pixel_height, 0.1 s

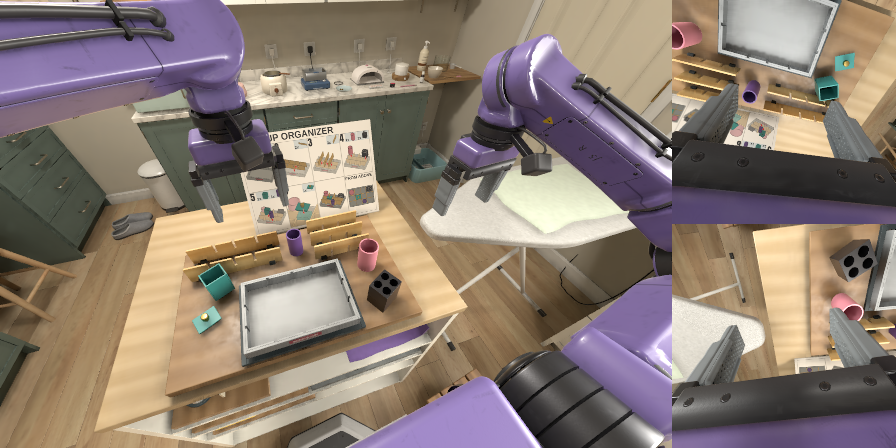R 244 304 362, 0 100 0, -93 0 -37, 94. L -138 261 302, 0 100 0, -93 0 -37, 94. Base. Camera 586, 0 72 70, 100 0 0

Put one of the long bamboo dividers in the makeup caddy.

R462199282 L250203325 B500500500
